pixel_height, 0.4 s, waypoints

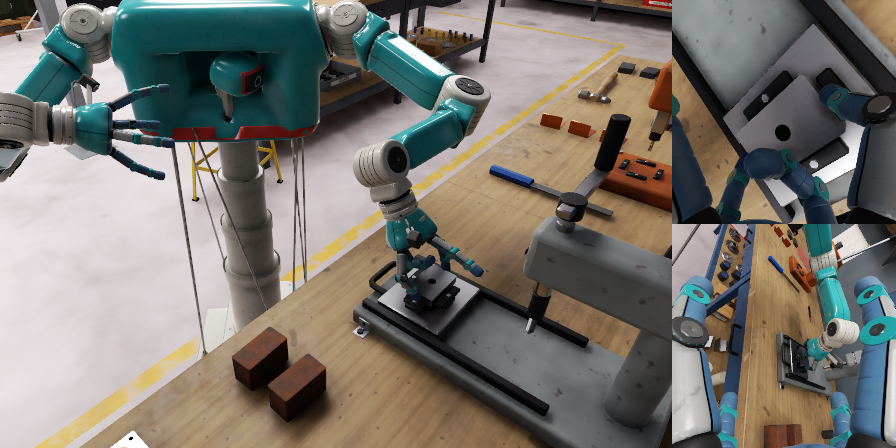R -290 354 755, 89 27 38, 43 -19 -88, 126, tips 0 -73 123, 72 0 123, 0 72 123, -72 0 123. L 162 554 618, 42 85 -32, -65 3 -76, 75, tips 0 44 122, 97 0 107, 0 -44 125, 17 0 79. Camera 635, 0 58 81, 100 0 0

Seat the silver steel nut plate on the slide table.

R160132282500500500500 L430278082500500500529t500519499i485500511m500481498r497500510
